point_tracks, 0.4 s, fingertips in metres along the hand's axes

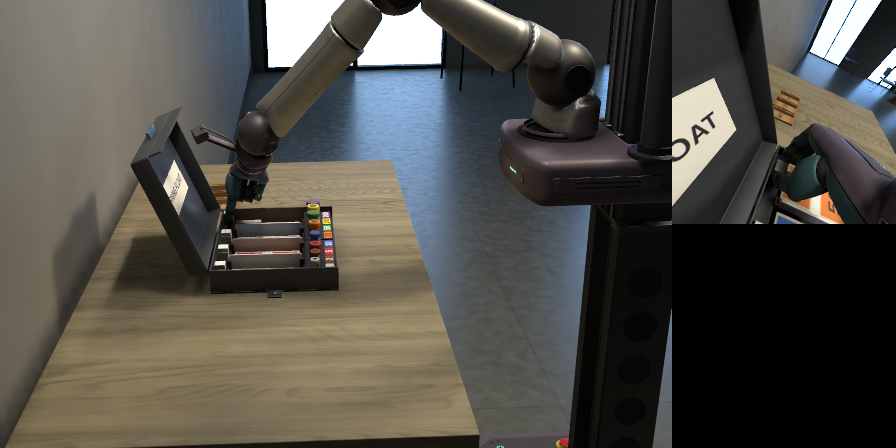R -207 -20 1740, -27 89 36, -2 -38 93, 4, tips 15 34 124, 16 62 125, 7 44 63, -10 42 56, -22 41 51. Base. Camera 671, -1 -93 -37
0: (243.1, 155.7, 1.697)
1: (228.3, 214.8, 1.729)
2: (229.4, 210.4, 1.751)
3 thumb: (0.015, 0.034, 0.124)
4 index: (0.016, 0.062, 0.125)
5 middle: (0.007, 0.044, 0.063)
6 ring: (-0.010, 0.042, 0.056)
7 little: (-0.022, 0.041, 0.051)
base: (0.000, 0.000, 0.000)

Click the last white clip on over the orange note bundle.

0: (242.9, 162.7, 1.695)
1: (228.4, 220.5, 1.734)
2: (229.3, 216.3, 1.752)
3 thumb: (0.022, 0.075, 0.101)
4 index: (0.024, 0.022, 0.102)
5 middle: (0.007, 0.044, 0.064)
6 ring: (-0.010, 0.043, 0.056)
7 little: (-0.022, 0.041, 0.052)
